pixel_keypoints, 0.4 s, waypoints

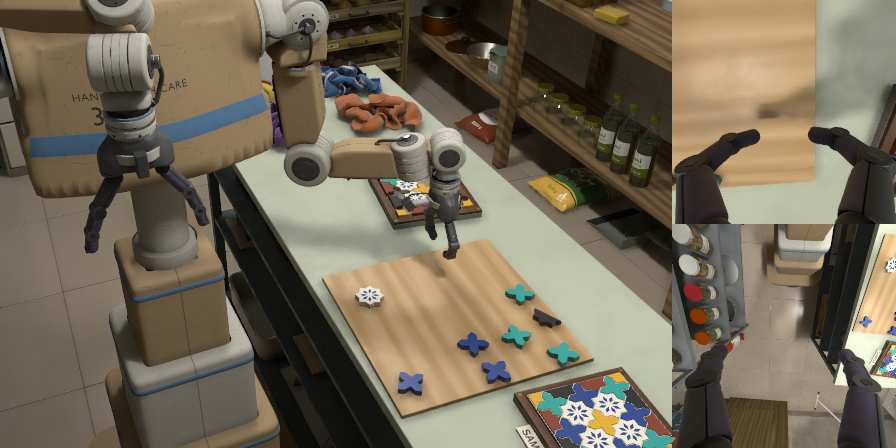R -247 7 1037, 0 82 58, 91 -24 34, 126, tips 0 -74 146, 0 74 147. L 216 49 1644, 1 81 58, -30 -55 78, 51, tips 0 34 132, 0 -33 133. Base. Camera 1843, 0 -82 -58

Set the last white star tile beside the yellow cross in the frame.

L548509450539568451552596453t500500501i500500500 B500500500
